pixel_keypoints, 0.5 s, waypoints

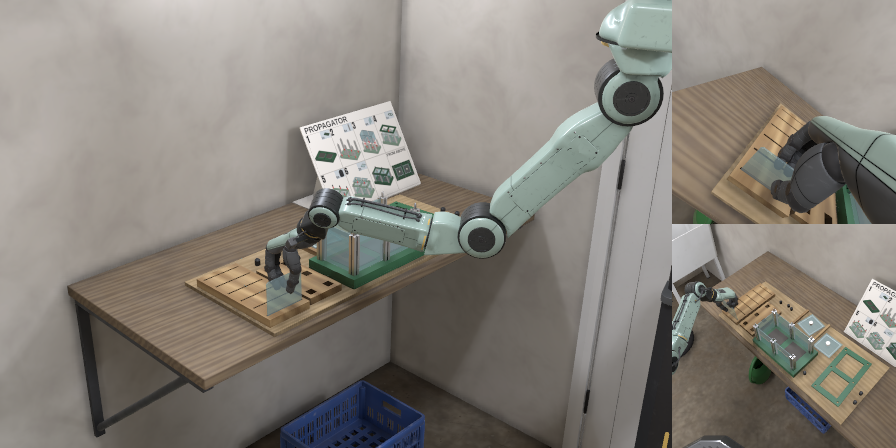R -122 144 1994, 0 91 41, -71 -29 64, 15, tips 20 39 148, 30 73 150, 8 73 150, -13 49 80. Base. Camera 1913, 0 -91 -41

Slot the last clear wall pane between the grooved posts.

R446522500451592501445586498t500505501i500493500m500492500r500500500 B500500500
